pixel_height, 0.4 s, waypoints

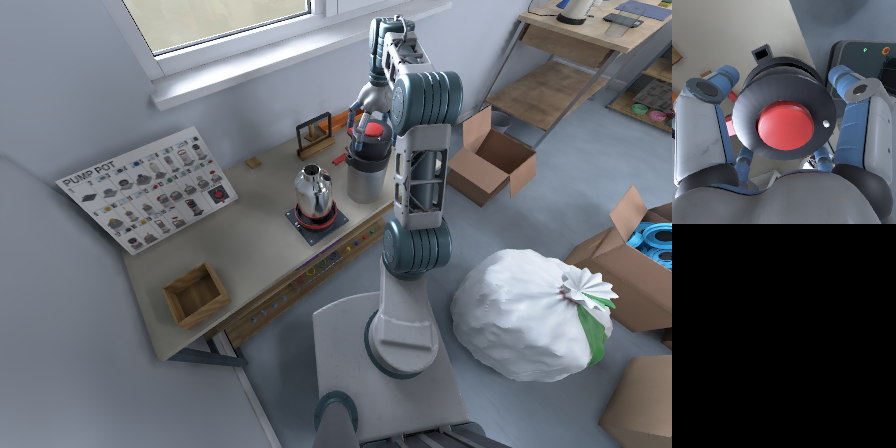R 120 497 678, 0 100 -1, -57 0 -82, 149, tips 0 -84 158, 84 0 158, 0 84 158, -84 0 157. Base. Camera 787, 0 84 54, 100 0 0

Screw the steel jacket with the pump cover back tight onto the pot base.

R371135277500500500500t500501500i500500500m500500500r500500501 B500500500
